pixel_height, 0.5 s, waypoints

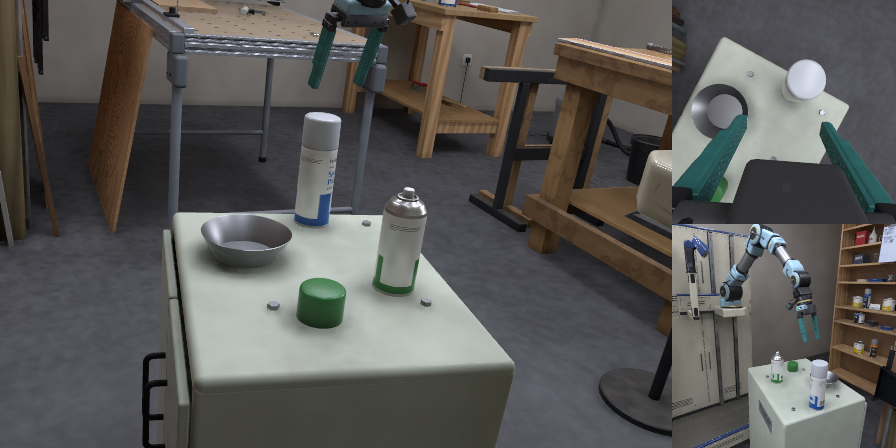R 27 198 1114, -18 95 26, 79 -2 61, 80. Camera 478, 4 37 93, 99 -12 0

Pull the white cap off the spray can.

R339086254502515504500
